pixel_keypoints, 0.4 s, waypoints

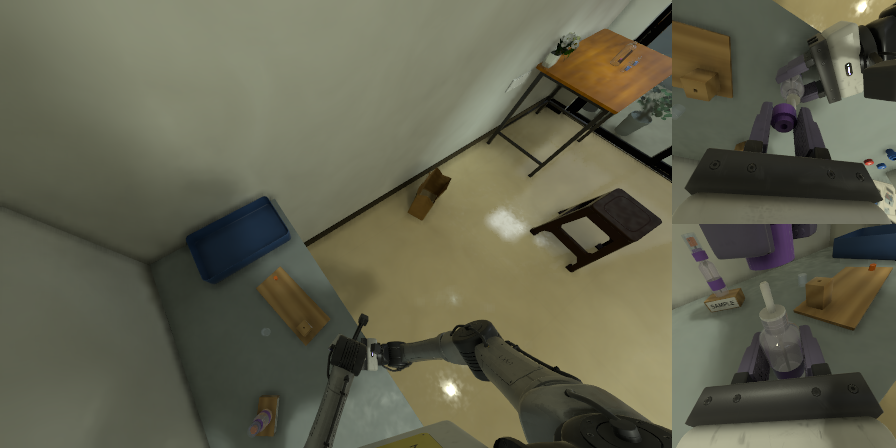R 37 446 822, -100 1 9, 3 -90 44, 38. L 29 396 736, -1 44 90, 76 59 -28, 29. Base. Camera 987, 0 -44 -90

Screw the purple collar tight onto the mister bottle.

R544692500510695510510685490 L513694510516698510506685507 B500500500
